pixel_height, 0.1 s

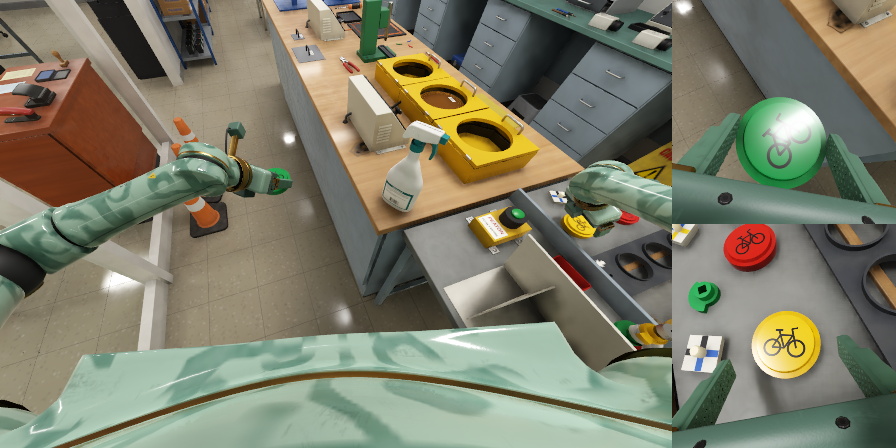R 703 525 352, 63 77 8, 13 0 -99, 98. L -162 422 403, 29 73 62, 91 0 -42, 81. Base. Camera 588, 0 85 53, 100 0 0

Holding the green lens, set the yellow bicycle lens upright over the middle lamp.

R582220040500500500500 L272177167500500500490 B500500500
